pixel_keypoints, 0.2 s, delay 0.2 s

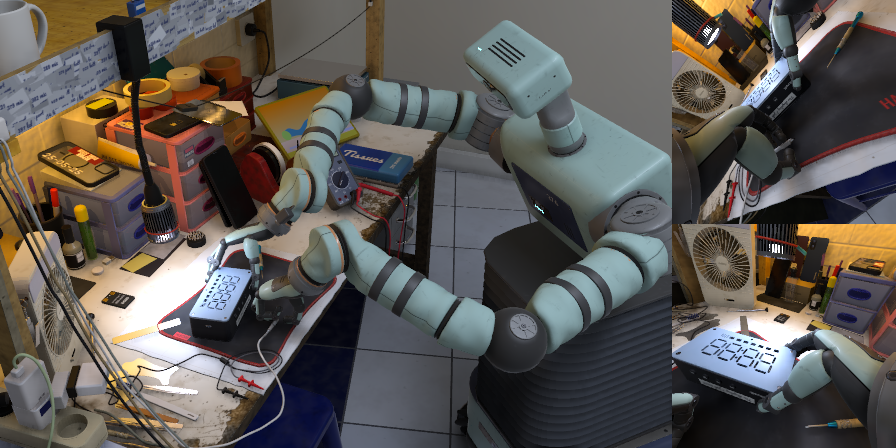R -182 100 1221, -16 99 -5, -96 -14 25, 67, tips 10 -1 105, 20 81 107, 4 76 105. L -96 166 1159, -2 84 55, 99 11 -13, 6, tips 15 -26 90, 15 -53 92, 6 -37 62. Camera 780, -2 -84 -55

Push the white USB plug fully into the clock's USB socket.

R408489503415593505378583502t500546495i497471500m500490498 L441562497450650497435647497t500500500i500500500m500500499
